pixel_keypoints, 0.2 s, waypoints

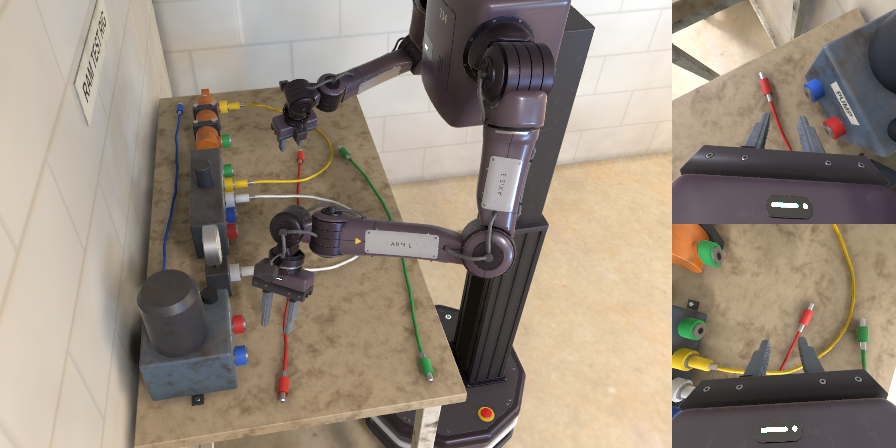R -123 -217 1678, -17 43 88, 88 -35 34, 40. L -117 197 1231, -16 93 33, -92 -26 29, 40. Base. Camera 1088, -1 -73 -68

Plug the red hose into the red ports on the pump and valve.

R461338507448378510469371506 L447577486428656484457666487 B500500500
